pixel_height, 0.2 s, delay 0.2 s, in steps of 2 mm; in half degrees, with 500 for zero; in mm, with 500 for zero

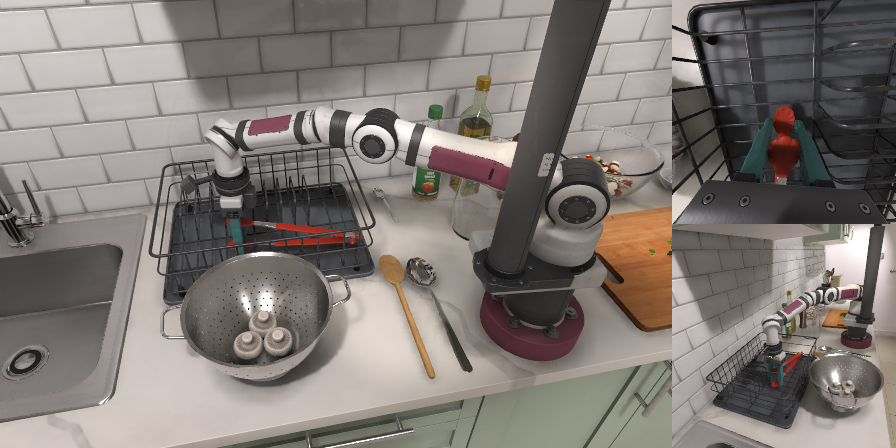R -206 648 745, -2 100 0, -4 0 100, 30. Camera 1600, -1 63 78, 100 1 0

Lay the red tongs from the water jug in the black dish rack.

R240241476500500500511
